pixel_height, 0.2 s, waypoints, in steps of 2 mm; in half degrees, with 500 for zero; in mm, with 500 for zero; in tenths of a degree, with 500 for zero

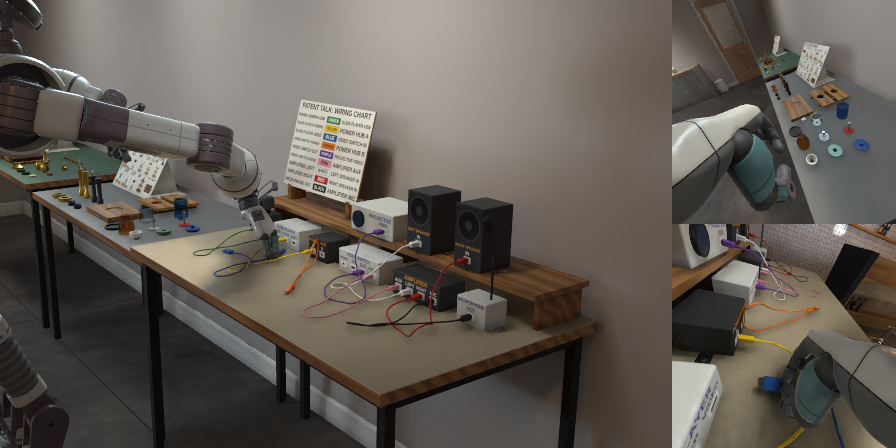R -191 769 2476, 21 97 13, 28 7 -96, 0, tips 20 47 134, 28 64 136, 8 55 85. L -729 534 2825, 20 97 14, 59 0 -81, 11, tips 24 -36 133, 26 -80 135, 8 -54 93. Base. Camera 1571, 0 26 97, 100 0 0

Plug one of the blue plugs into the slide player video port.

R273257401t505508495i501494494m500500501 L122161518t500500500i500500501m500500500 B500500500
